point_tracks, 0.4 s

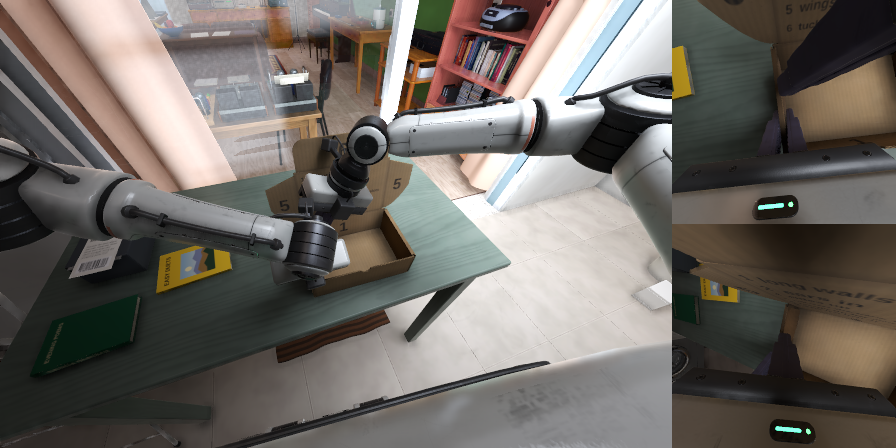R -58 39 509, -42 65 63, 85 5 52, 0. L -61 110 527, -11 30 95, 96 -22 19, 10. Base. Head -12 49. Camera 1298, 0 -66 -75
0: (331.0, 202.7, 0.433)
1: (305.2, 240.1, 0.503)
2: (313.2, 240.2, 0.514)
10: (309.3, 262.6, 0.414)
11: (315.3, 267.9, 0.530)
12: (302.7, 271.3, 0.524)
base: (0.000, 0.000, 0.000)
head: (-0.209, 0.849)

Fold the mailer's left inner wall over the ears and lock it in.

0: (331.1, 204.6, 0.437)
1: (305.4, 241.4, 0.507)
2: (313.4, 241.5, 0.518)
10: (308.9, 263.0, 0.413)
11: (314.9, 268.3, 0.529)
12: (302.3, 271.6, 0.524)
head: (-0.211, 0.849)
